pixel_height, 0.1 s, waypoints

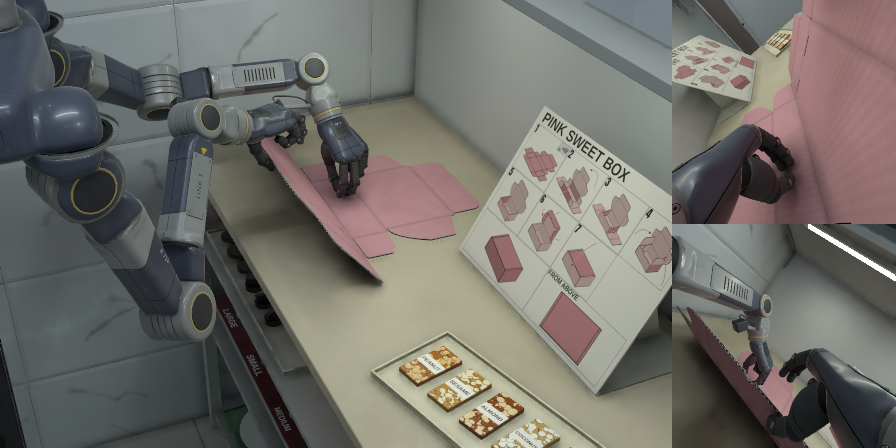R -98 807 1513, 31 89 32, 63 -45 64, 55, tips 14 13 124, 24 83 125, 6 83 125, -10 40 66, -21 39 60. L 5 966 1654, 1 100 0, -58 1 81, 8, tips 15 -37 124, 24 -59 125, 7 -60 125, -10 -40 66, -22 -39 60. Base. Camera 984, 0 54 84, 100 0 0

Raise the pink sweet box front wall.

R285146183500500500499t500502500i500500500m500500500r500500500l500500500 L338190010500498501495t501495499i499503499m499504498r500500498l501500498 B500500500
